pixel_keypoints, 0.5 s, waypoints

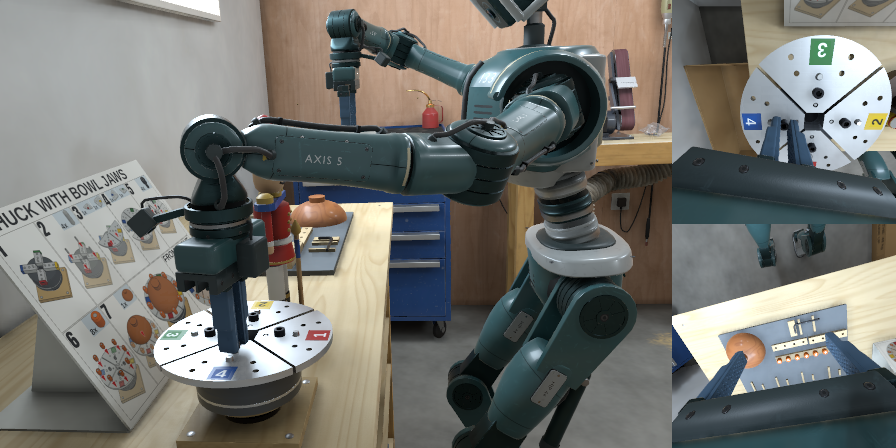R 29 -226 1284, 6 96 26, -13 27 -96, 110. L -113 124 628, 5 96 26, 34 -27 90, 11. Base. Camera 403, -6 -96 -26

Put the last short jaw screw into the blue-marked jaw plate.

R509266500 L386511500406666480388669522 B500500500
